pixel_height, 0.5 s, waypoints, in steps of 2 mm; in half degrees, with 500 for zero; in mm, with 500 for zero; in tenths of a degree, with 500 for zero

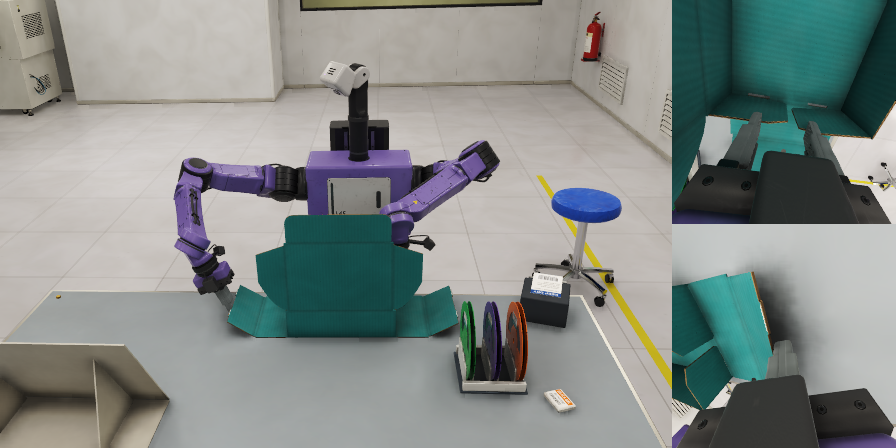R -316 907 1431, 40 92 -2, -92 40 3, 0. L 131 855 1405, 0 100 3, 4 -3 100, 55. Base. Camera 1744, -1 42 91, 100 3 0

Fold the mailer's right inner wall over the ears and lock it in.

R255299429499500474519 L395291442501500500501 B500500500
